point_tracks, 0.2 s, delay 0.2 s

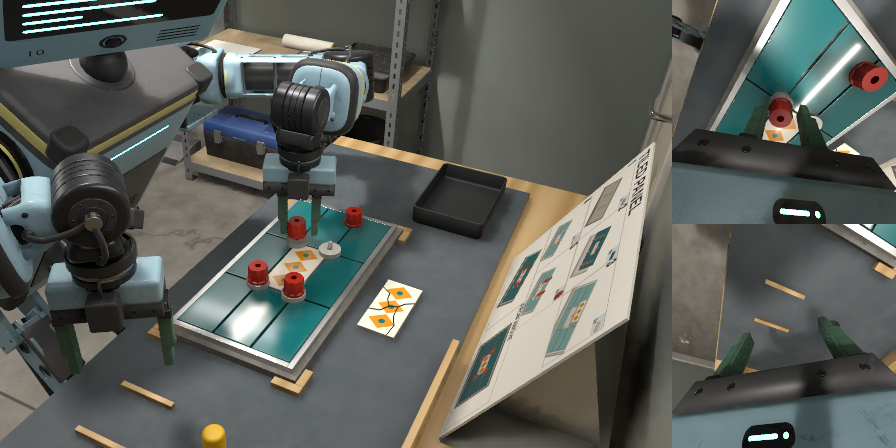R -241 149 740, -3 83 55, 99 -6 15, 90. L -60 3 1074, -4 83 56, 100 5 0, 39. Base. Camera 666, 4 -83 -55
0: (104.1, 271.2, 0.673)
1: (70.1, 360.0, 0.731)
2: (171.4, 350.7, 0.748)
10: (299.2, 160.3, 1.007)
11: (316.2, 225.7, 1.074)
12: (280.4, 224.0, 1.074)
base: (0.000, 0.000, 0.000)

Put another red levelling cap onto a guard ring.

0: (103.8, 271.2, 0.673)
1: (69.8, 360.0, 0.731)
2: (171.2, 350.7, 0.748)
10: (298.0, 160.3, 1.008)
11: (314.9, 222.5, 1.082)
12: (280.3, 227.4, 1.066)
